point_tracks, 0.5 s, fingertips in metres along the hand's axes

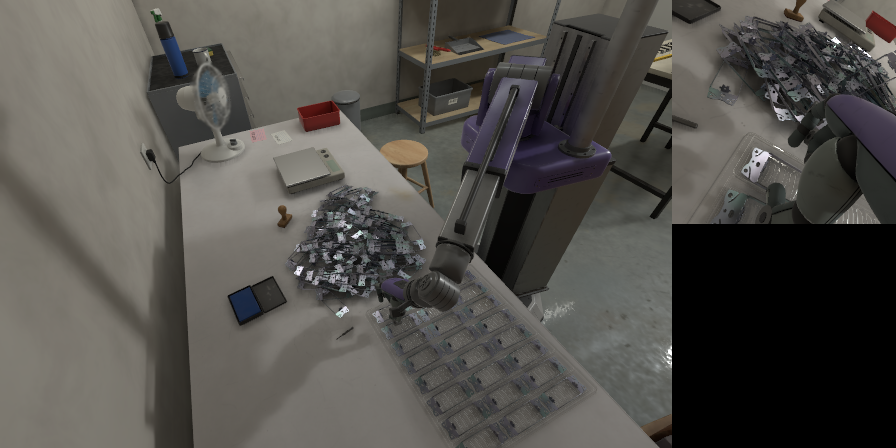R 133 229 906, -11 77 63, -41 -61 68, 20, tips 16 20 106, 17 76 105, 7 34 80, -8 29 70, -18 31 61. Base. Camera 819, -9 -73 -68
0: (394.8, 279.2, 0.831)
1: (388.9, 315.3, 0.892)
2: (381.2, 303.5, 0.920)
3 thumb: (0.016, 0.020, 0.106)
4 index: (0.017, 0.076, 0.105)
5 middle: (0.007, 0.034, 0.080)
6 ring: (-0.008, 0.029, 0.070)
7 little: (-0.018, 0.031, 0.061)
base: (0.000, 0.000, 0.000)

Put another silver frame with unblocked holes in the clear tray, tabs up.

0: (378.3, 247.8, 0.797)
1: (380.8, 278.6, 0.882)
2: (369.7, 267.6, 0.902)
3 thumb: (0.016, 0.019, 0.106)
5 middle: (0.006, 0.036, 0.087)
6 ring: (-0.008, 0.031, 0.077)
7 little: (-0.018, 0.032, 0.070)
